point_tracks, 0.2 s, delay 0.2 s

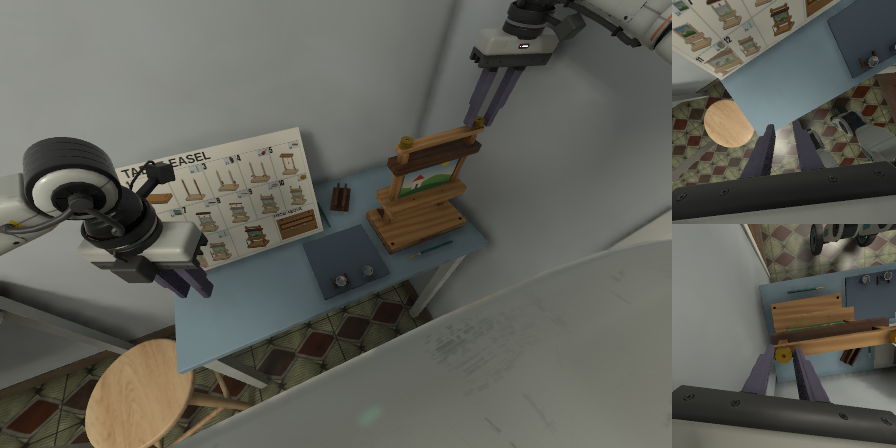R 324 -237 578, 0 60 80, -100 8 -6, 33. L -248 114 447, 0 61 80, 100 0 1, 30. Base. Head -23 53. Camera 1351, 0 -61 -80
0: (506.2, 59.7, 0.483)
1: (489.1, 118.0, 0.580)
2: (466.5, 119.2, 0.577)
10: (155.5, 252.9, 0.351)
11: (208.0, 287.9, 0.447)
12: (179.4, 288.1, 0.447)
base: (0.000, 0.000, 0.000)
head: (-0.400, 0.919)

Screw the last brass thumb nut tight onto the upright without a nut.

0: (506.0, 59.7, 0.483)
1: (481.9, 118.3, 0.579)
2: (473.4, 118.9, 0.578)
